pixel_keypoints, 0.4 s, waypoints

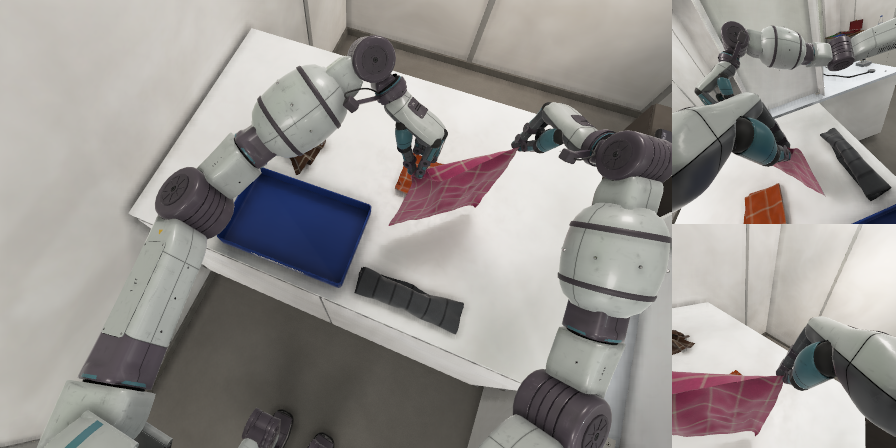R 411 -179 842, -29 19 94, 7 -97 22, 0, tips 11 56 151, 27 58 153, 9 56 78. L 177 -121 833, 8 65 76, -90 -28 33, 0, tips 19 -50 154, 25 -67 156, 9 -56 78. Base. Camera 1847, -4 -36 -93

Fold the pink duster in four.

R726340517683384516683368517t511509498i501493497m500500500 L583340522t503485496i502515495m500500500 B500500500
